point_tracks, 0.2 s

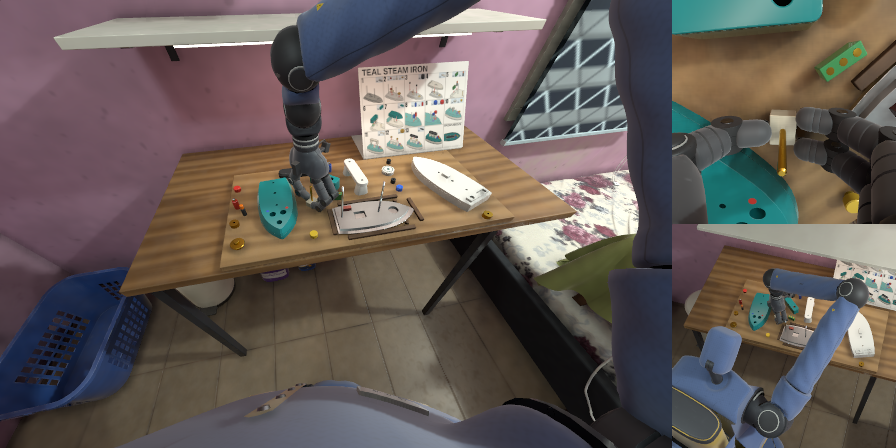R -69 -66 659, 0 67 75, 79 46 -41, 20, tips 0 -23 159, 15 19 160, -15 20 160. Base. Head 3 48. Camera 479, 0 -67 -75
0: (307.8, 165.8, 0.570)
1: (306.5, 197.9, 0.668)
2: (316.6, 203.5, 0.651)
3: (0.000, -0.023, 0.159)
4: (0.015, 0.019, 0.160)
5: (-0.015, 0.020, 0.160)
base: (0.000, 0.000, 0.000)
head: (0.045, 0.837)

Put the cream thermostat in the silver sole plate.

0: (307.8, 165.8, 0.570)
1: (306.9, 198.1, 0.667)
2: (316.2, 203.3, 0.652)
3: (0.000, -0.023, 0.158)
4: (0.015, 0.018, 0.159)
5: (-0.015, 0.019, 0.159)
head: (0.045, 0.836)
